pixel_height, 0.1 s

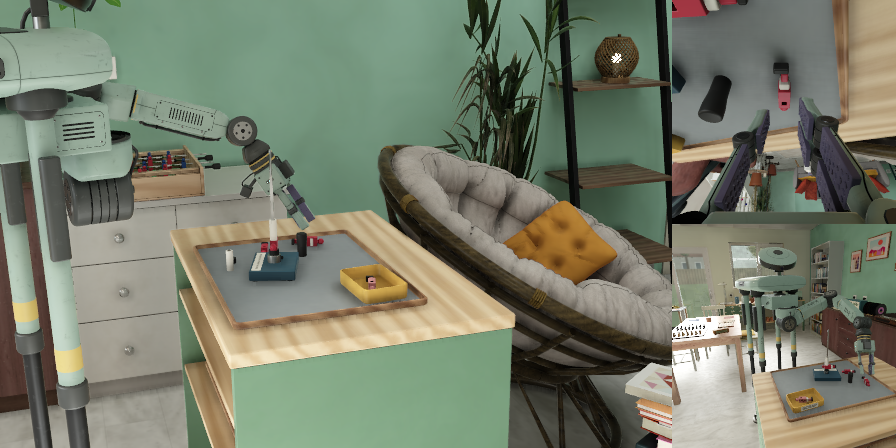R -90 545 1972, 54 84 -4, 7 0 100, 30. Base. Camera 615, -1 27 96, 100 2 0

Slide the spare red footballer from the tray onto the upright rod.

R302219068500500500500 B500500500
